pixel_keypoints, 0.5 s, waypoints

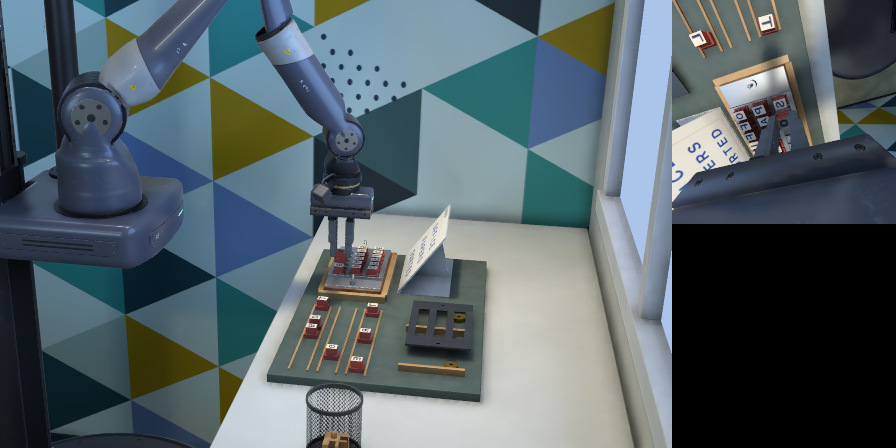R 9 49 1844, -2 93 36, -99 -8 14, 16. Base. Camera 785, 2 -93 -36

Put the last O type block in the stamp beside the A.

R505454502511544502495543502 B500500500
